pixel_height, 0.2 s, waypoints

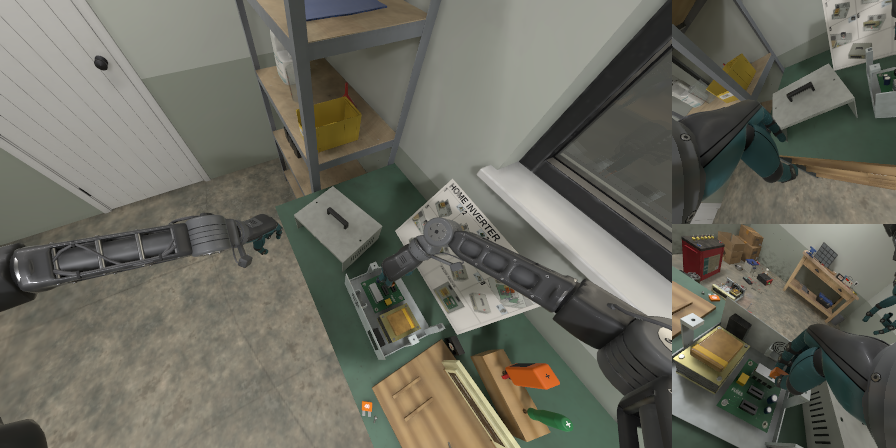R 171 676 208, -2 100 -1, -91 -3 -41, 4, tips 15 38 124, 24 57 125, 5 57 125, -10 43 56. L -189 594 293, 0 100 0, -53 -1 -85, 26, tips 15 -18 124, 15 -75 126, 7 -43 74, -10 -41 66. Base. Head 11 59. Camera 825, 0 86 52, 100 0 0

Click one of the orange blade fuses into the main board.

R389282117501500500496t501520492i498491496m500488494r500500500 L271242231500500500501t500500500m500500500r500500500 B500500500 E500500
